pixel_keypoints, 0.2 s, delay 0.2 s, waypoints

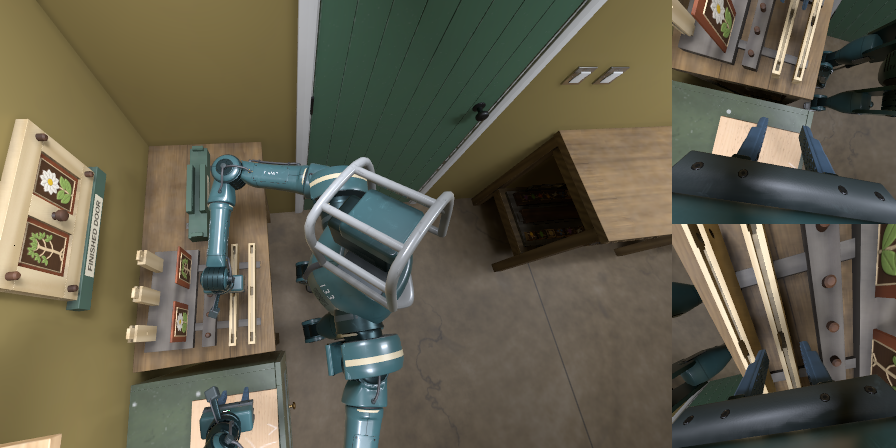R -345 215 998, -12 33 94, -99 4 -14, 44. L -263 445 787, -16 -1 99, 98 -8 16, 44. Base. Camera 1132, 13 -34 -93

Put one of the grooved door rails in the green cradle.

R389590514404597512388598514 L390799501412750500386756500 B500499500
